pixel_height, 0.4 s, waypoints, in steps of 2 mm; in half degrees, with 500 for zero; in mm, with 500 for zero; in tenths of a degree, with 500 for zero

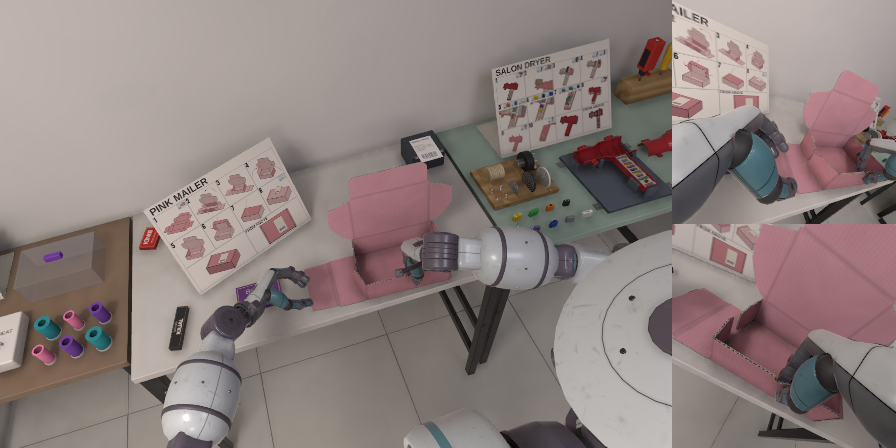R 98 1113 722, 1 100 -8, -23 8 97, 0, tips 21 47 153, 29 64 154, 6 64 154. L -200 1059 661, 79 58 18, 21 1 -98, 46, tips 21 -25 153, 30 -91 154, 6 -91 154. Base. Camera 2029, -8 77 64, 99 11 0

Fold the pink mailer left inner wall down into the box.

R414277454499500499501t504531486i499479490m501491495 L302291484498500498500t500500500m500500500 B500500500
